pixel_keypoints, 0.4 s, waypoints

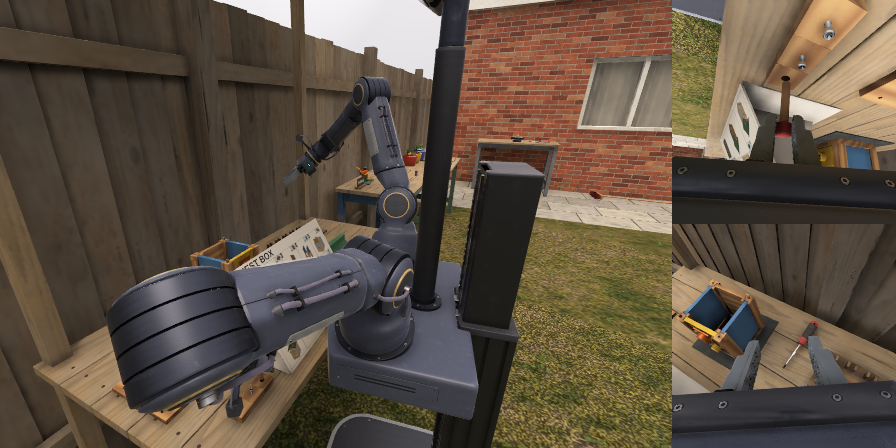R -191 -172 1231, -76 64 12, -15 -35 92, 50. L -180 320 732, 3 46 89, -100 -3 5, 16. Base. Camera 641, 0 -94 -35

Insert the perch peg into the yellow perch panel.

R473403500 L393671509407682507414685505 B500500500
